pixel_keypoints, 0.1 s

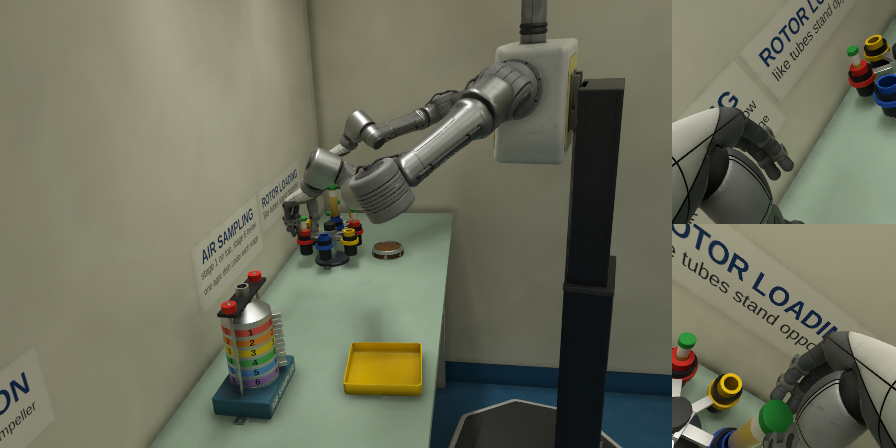R -12 -134 1956, 8 94 33, -95 -3 30, 27, tips 15 29 134, 26 72 135, 6 71 135, -11 46 60. L -86 23 1560, 8 94 34, 74 17 -65, 49, tips 13 -18 134, 25 -83 135, 7 -84 136, -11 -43 71. Base. Camera 1589, -8 -94 -33

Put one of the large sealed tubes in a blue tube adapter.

R494396502500446503492446501t500512497i499492498m500495498r500500500 L464449500476515502460508498t500500500i500500500m500500500r500500500 B500500500
